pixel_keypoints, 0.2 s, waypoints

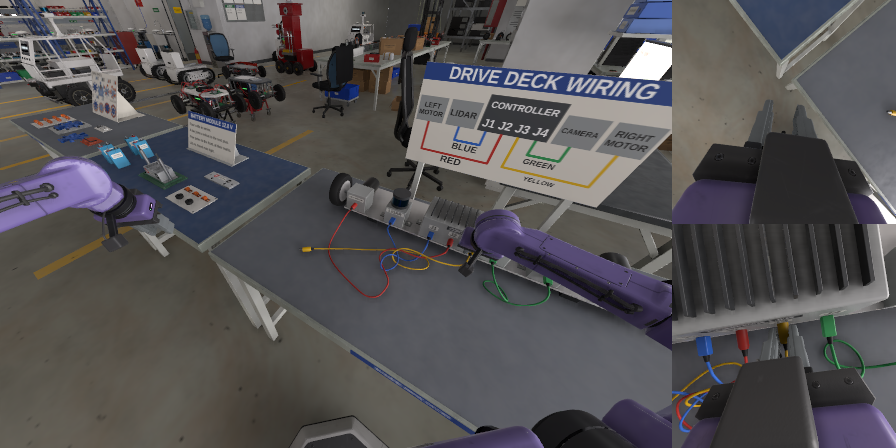R 399 78 659, 29 30 91, 85 36 -39, 14. L -445 11 567, -6 39 92, 99 -11 10, 30. Base. Camera 1378, 0 -73 -68

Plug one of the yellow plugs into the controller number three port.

R646524502630535498637539507 L288471506336503504315505504 B500500500
